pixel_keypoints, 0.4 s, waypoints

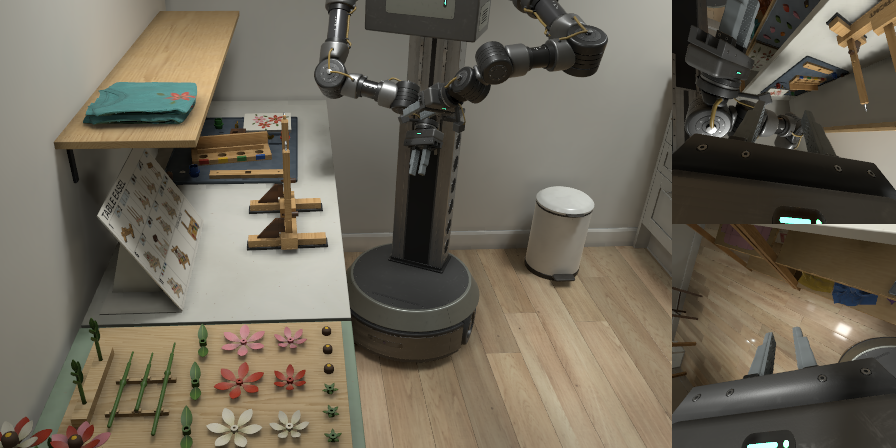R 239 -156 1901, -21 97 -13, -67 -4 74, 25. L 220 -304 1785, -57 21 80, -82 -3 -57, 52. Base. Camera 1734, 1 -86 -51

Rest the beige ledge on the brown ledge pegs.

R588362500 L609311500 B500500360
